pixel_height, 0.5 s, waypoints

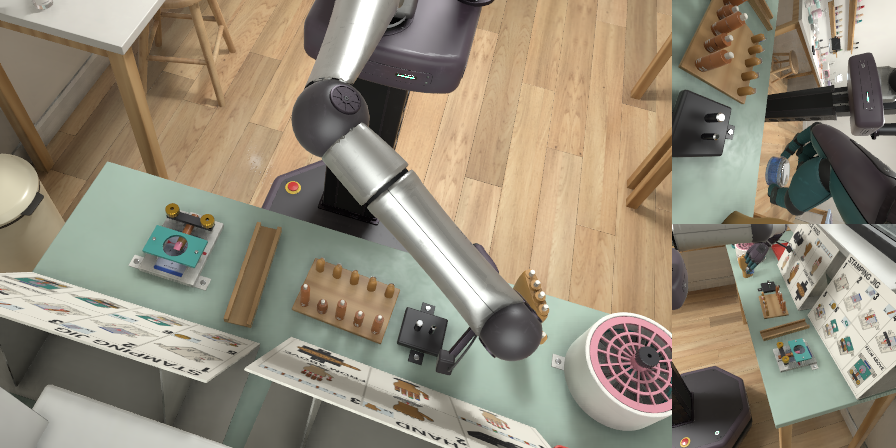R 289 850 435, 47 81 35, -60 0 80, 22, tips 15 21 124, 15 72 125, 6 45 63, -10 43 56, -22 42 51. Base. Camera 942, 6 84 53, 100 -7 0

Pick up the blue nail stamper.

R361265136467447528485t501514497i501485497m500500500r500500500l501500500
